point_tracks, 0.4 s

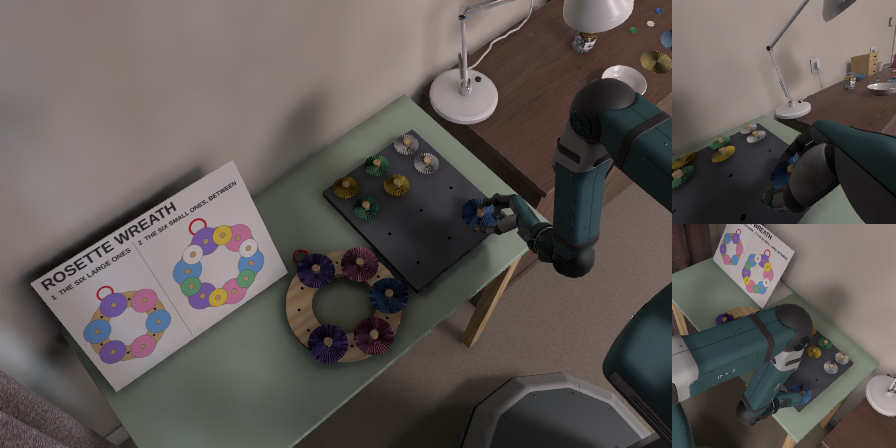R 313 -16 1452, -77 11 63, 27 -84 47, 27, tips 16 18 124, 15 75 125, 6 44 74. Base. Camera 2132, -1 -49 -87
0: (533.5, 208.5, 1.377)
1: (478.6, 224.5, 1.441)
2: (482.2, 206.3, 1.463)
3: (0.016, 0.018, 0.124)
4: (0.015, 0.075, 0.125)
5: (0.006, 0.044, 0.074)
base: (0.000, 0.000, 0.000)

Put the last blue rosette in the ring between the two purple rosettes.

0: (540.4, 207.0, 1.391)
1: (485.6, 220.6, 1.459)
2: (490.1, 203.0, 1.480)
3: (0.016, 0.017, 0.125)
